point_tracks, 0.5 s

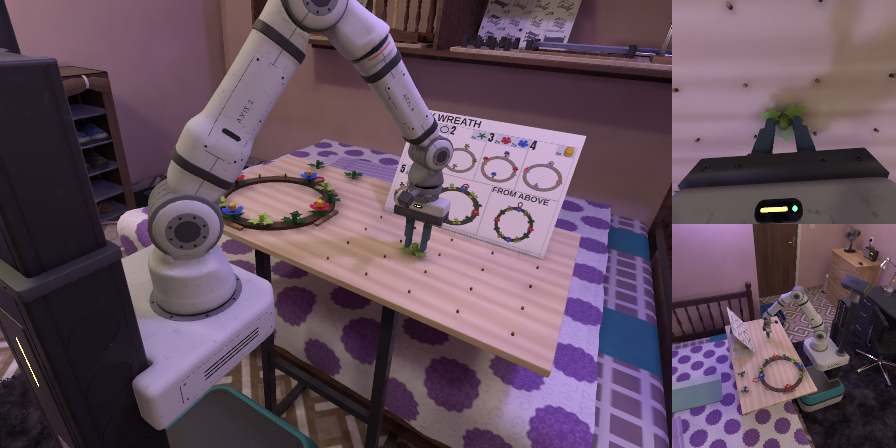R 185 46 902, -4 88 48, -84 -29 46, 26. Base. Camera 506, 4 -88 -47
0: (422.4, 195.8, 0.844)
1: (424.2, 246.2, 0.891)
2: (405.7, 240.1, 0.912)
base: (0.000, 0.000, 0.000)

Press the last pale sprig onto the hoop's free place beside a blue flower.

0: (422.4, 195.8, 0.844)
1: (418.9, 244.4, 0.897)
2: (410.8, 241.7, 0.906)
